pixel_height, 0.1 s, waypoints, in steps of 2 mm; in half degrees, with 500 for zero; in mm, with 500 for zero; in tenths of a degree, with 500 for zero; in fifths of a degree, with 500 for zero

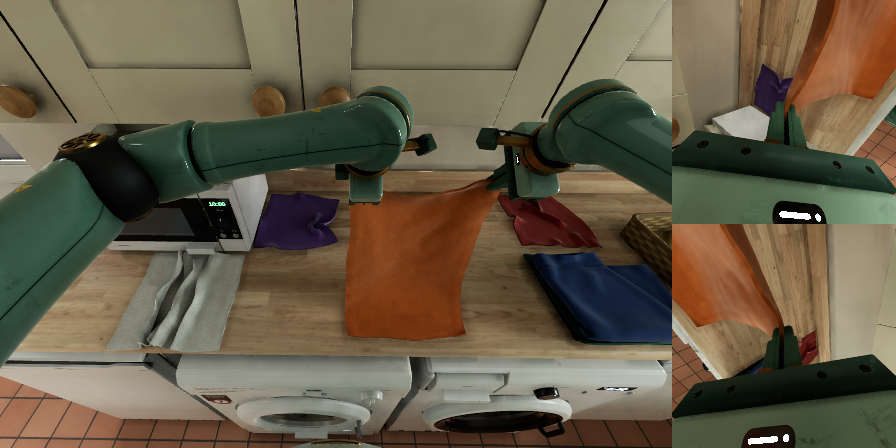R 298 322 421, 0 83 55, 1 -55 83, 3. L 44 324 414, 0 83 56, -1 56 -83, 3. Base. Head 0 46. Camera 1605, 0 72 70, 100 0 0

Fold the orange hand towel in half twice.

R494182641500500500497 L359185641500500500497 B500500500 E500501
